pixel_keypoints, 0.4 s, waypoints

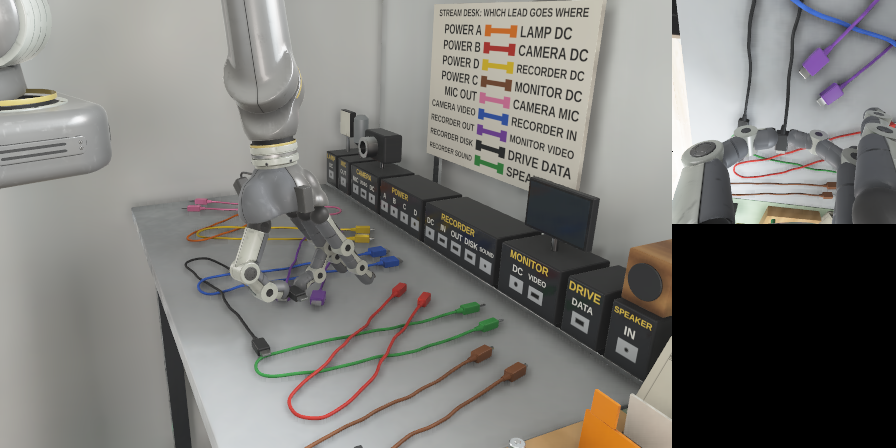R -58 92 791, 11 96 26, 78 -24 57, 11, tips 0 -20 157, 30 109 170, 0 14 160, -30 105 172. Base. Camera 1267, 0 -94 -34

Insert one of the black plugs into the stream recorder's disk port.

R498431535506557542512549541t500510495i500500499m500483491r500504497 B500500500
